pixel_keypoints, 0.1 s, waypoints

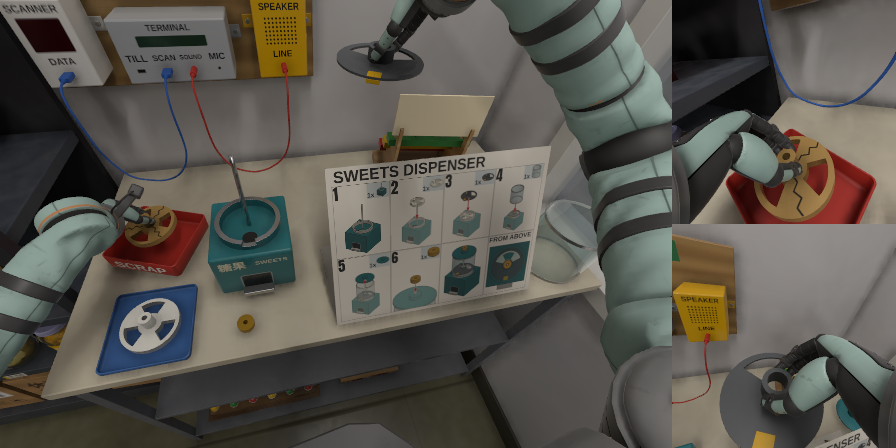R 65 -240 411, -52 36 78, 44 -66 60, 29, tips 13 16 105, 18 58 105, 3 59 105. L -394 -12 622, 27 17 95, 86 41 -32, 12, tips 13 -26 104, 18 -50 105, 3 -53 105. Base. Head -19 42. Camera 568, 4 -66 -75

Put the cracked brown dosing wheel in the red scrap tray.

R619118501541242510551230490t501515497i499491498m500495498 L256482540317504536311498529t501480493i499511496m501507497 B500500500 E501500
